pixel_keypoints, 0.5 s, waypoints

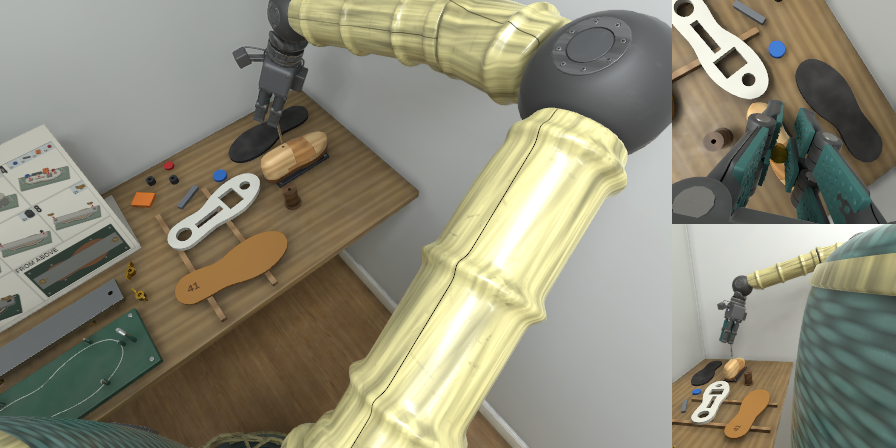R -140 -231 839, -32 46 82, 18 -83 54, 14. Base. Camera 755, -7 -54 -84

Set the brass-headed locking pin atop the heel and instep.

R445272517432343519434334510 B500500500
